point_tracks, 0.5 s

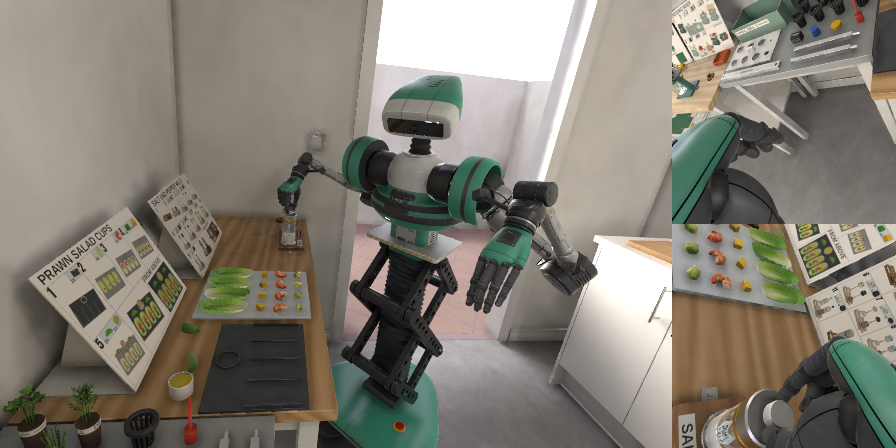R -188 -58 1458, -10 94 33, -49 24 -84, 12, tips 14 27 124, 15 65 126, 6 44 72, -10 41 63, -21 40 58. L 298 136 709, -10 94 33, 68 -18 71, 96, tips 15 12 123, 21 -106 124, 4 -106 125, -13 -107 122, -28 -104 102. Base. Camera 1397, 10 -94 -33
0: (291.1, 180.5, 1.419)
1: (291.8, 208.2, 1.472)
2: (287.1, 209.8, 1.445)
3: (0.014, 0.027, 0.124)
4: (0.015, 0.065, 0.126)
5: (0.006, 0.044, 0.072)
6: (-0.010, 0.041, 0.063)
7: (-0.021, 0.040, 0.058)
10: (498.6, 235.1, 0.669)
11: (494.2, 282.1, 0.750)
12: (472.0, 300.5, 0.668)
13: (0.015, 0.012, 0.123)
14: (0.021, -0.106, 0.124)
15: (0.004, -0.106, 0.125)
16: (-0.013, -0.107, 0.122)
17: (-0.028, -0.104, 0.102)
base: (0.000, 0.000, 0.000)

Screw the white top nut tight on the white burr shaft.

0: (291.2, 180.5, 1.419)
1: (291.4, 208.3, 1.470)
2: (287.5, 209.7, 1.447)
3: (-0.002, 0.033, 0.124)
4: (0.032, 0.061, 0.125)
